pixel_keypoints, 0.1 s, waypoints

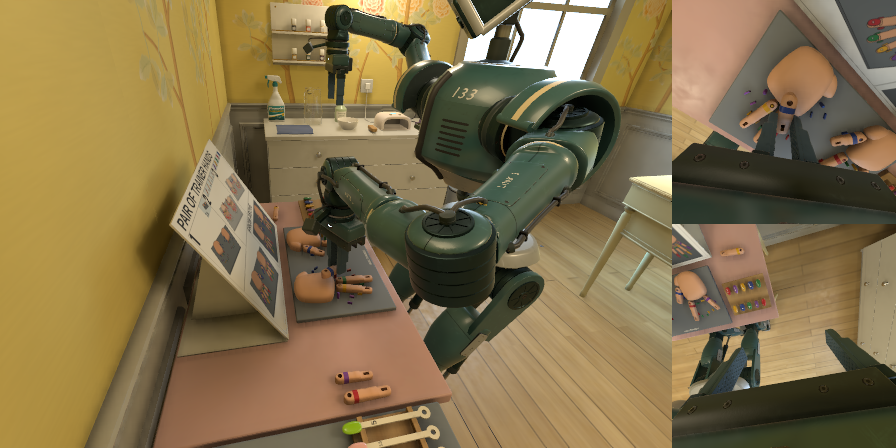R -2 -393 987, -5 86 50, -22 -50 84, 110. L 2 88 687, -3 87 50, -63 -40 66, 19. Base. Camera 488, 4 -86 -50

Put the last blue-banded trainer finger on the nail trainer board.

R500246500503316500494306500 L489475558485542543491547564 B500500500
